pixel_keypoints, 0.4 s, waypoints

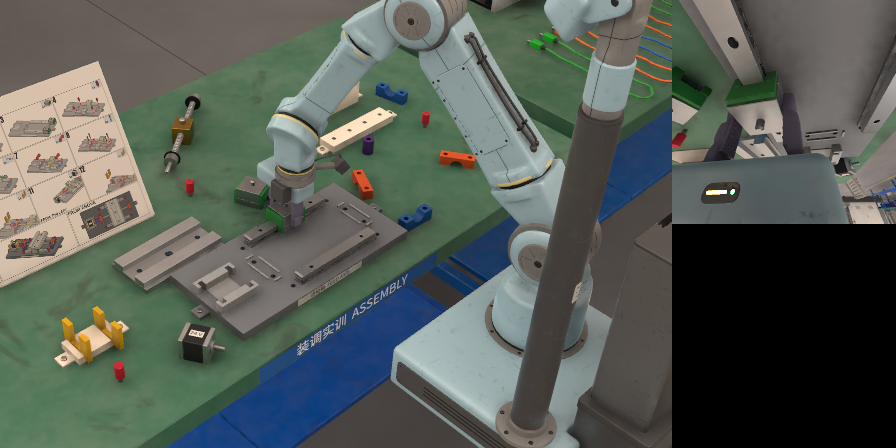R -74 -11 1863, -5 77 63, 70 48 -53, 45. Base. Camera 1217, 4 -77 -63

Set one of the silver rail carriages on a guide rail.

R460407499443473501473506497 B500500500
